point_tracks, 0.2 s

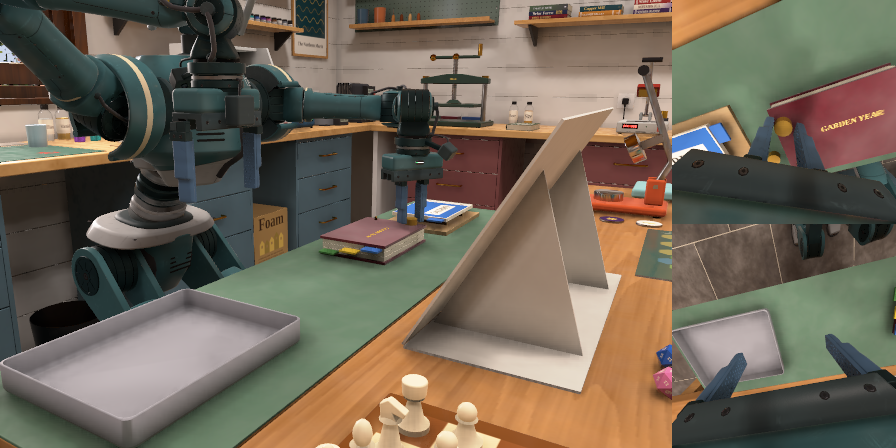R -147 -50 722, -1 97 24, 51 -20 84, 110. L 145 -15 1088, 0 97 23, -90 10 -43, 29. Base. Camera 291, 1 -97 -23
0: (216.9, 88.3, 0.694)
1: (183.8, 192.1, 0.668)
2: (252.8, 177.6, 0.777)
10: (411.8, 153.0, 1.060)
11: (399.0, 216.3, 1.077)
12: (420.2, 213.9, 1.099)
base: (0.000, 0.000, 0.000)

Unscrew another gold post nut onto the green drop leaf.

10: (411.8, 153.0, 1.060)
11: (400.8, 215.9, 1.081)
12: (418.5, 214.3, 1.095)
